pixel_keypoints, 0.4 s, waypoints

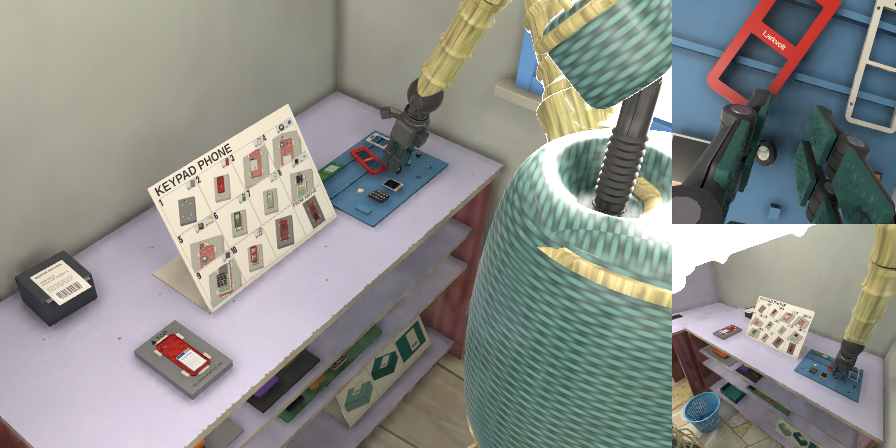R 153 -168 2074, -25 59 76, 64 -49 59, 30. Camera 1264, 1 -76 -65

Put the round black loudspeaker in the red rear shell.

R573355496553408497563397495
